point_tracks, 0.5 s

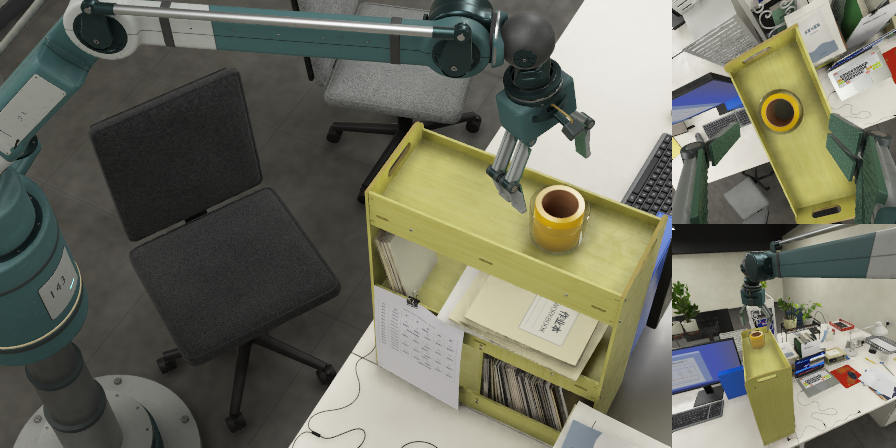R 357 -83 1839, 25 62 74, -81 55 -19, 141. Camera 1583, -7 -61 -79
0: (539.2, 124.6, 1.749)
1: (583.6, 147.6, 1.854)
2: (509.7, 199.8, 1.823)

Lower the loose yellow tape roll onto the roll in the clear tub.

0: (490.8, 108.2, 1.738)
1: (561.2, 117.5, 1.817)
2: (481.7, 193.0, 1.810)
